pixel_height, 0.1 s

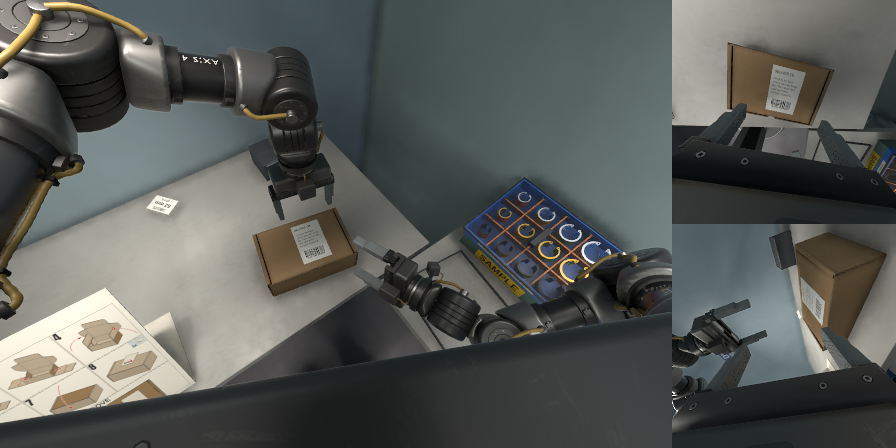R 52 575 280, -77 17 61, 7 98 -19, 100. L -68 527 385, 0 100 0, 92 0 38, 100. Base. Head -9 57. Camera 757, 0 84 54, 100 0 0

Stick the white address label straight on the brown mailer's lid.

done
